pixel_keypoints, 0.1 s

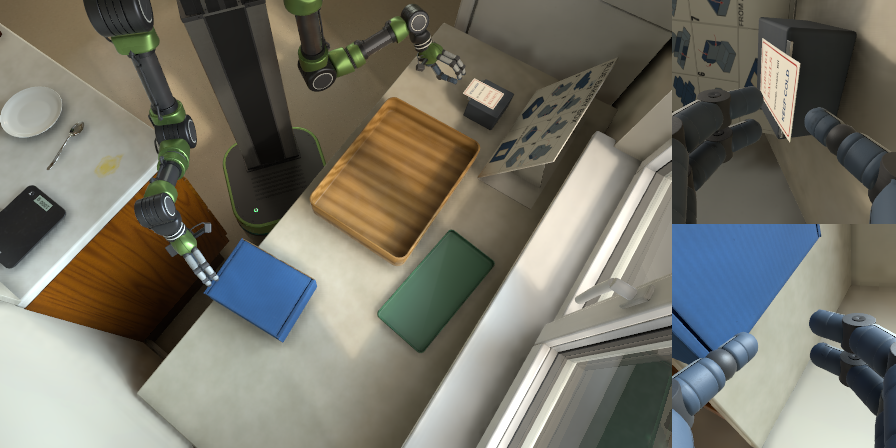R -339 142 1205, 54 81 23, 29 7 -95, 32, tips 0 -25 145, 12 24 146, -12 24 146. L 401 -490 1490, 77 63 9, -24 16 96, 26, tips 0 22 146, 12 -21 146, -12 -21 146. Base. Camera 2120, -3 -37 -93

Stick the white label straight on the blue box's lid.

R347524500374574503375580497t500499499i500500500m500500500 L598256517624292506629284513t500496499i500502500m500502500 B500500500
